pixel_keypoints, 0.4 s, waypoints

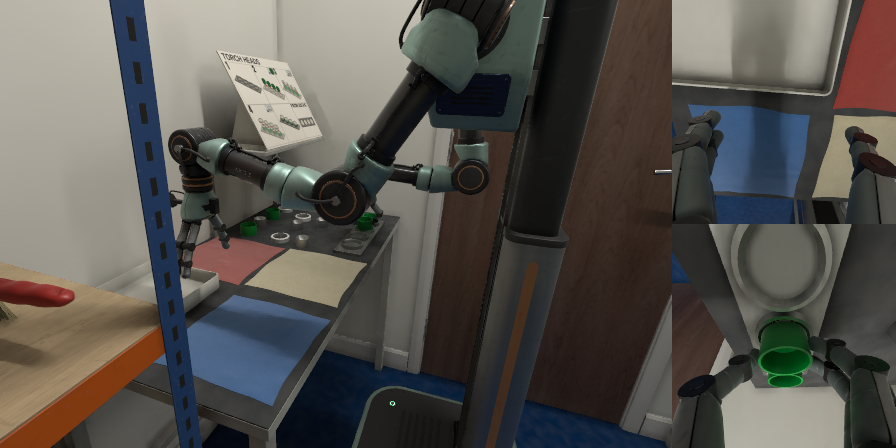R 102 -13 1267, 13 68 72, -95 -13 29, 46, tips 0 -32 145, 12 32 147, -12 31 147. L -283 68 786, -3 94 34, 32 -31 90, 126, tips 0 75 145, 12 -74 147, -12 -74 147. Base. Camera 1216, 3 -94 -34

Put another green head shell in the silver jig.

R525459502535497504521494500t500513497i500489498m500489498 L364466500389527500346567500
